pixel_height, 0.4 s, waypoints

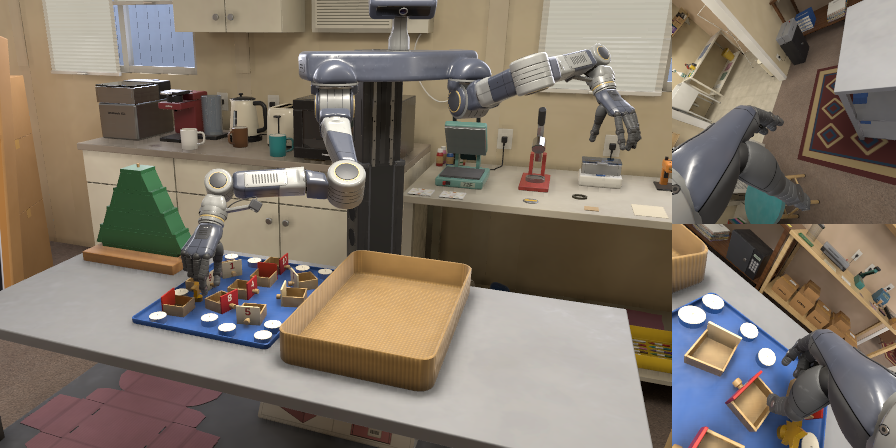R -283 558 1231, 3 100 -8, -26 -7 -96, 29, tips 15 17 124, 15 77 125, 6 44 75, -10 40 67, -21 39 59. L 736 294 1588, 0 100 0, -32 0 95, 96, tips 15 12 123, 21 -106 124, 4 -106 125, -13 -107 122, -28 -104 102. Base. Camera 629, 0 32 95, 100 0 0

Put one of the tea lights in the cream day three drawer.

R207298065509475505501t500500500i500500500m500500500r500500500l500500500 L607141336500500500500 B500500500
